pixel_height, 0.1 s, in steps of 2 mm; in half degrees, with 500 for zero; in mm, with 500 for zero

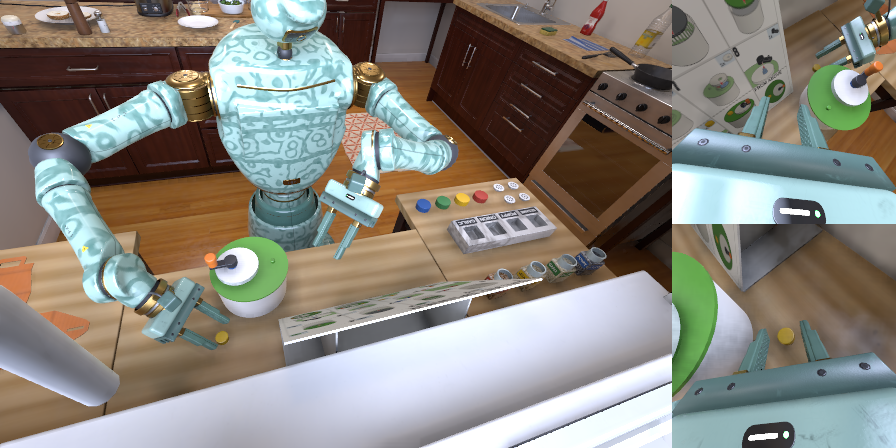R -194 622 240, 70 70 -15, -21 0 -98, 44. L 25 471 357, -40 71 -58, -82 0 57, 40. Camera 1459, 6 75 66, 100 -8 0

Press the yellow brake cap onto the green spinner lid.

R218333412500500500500 L328246494
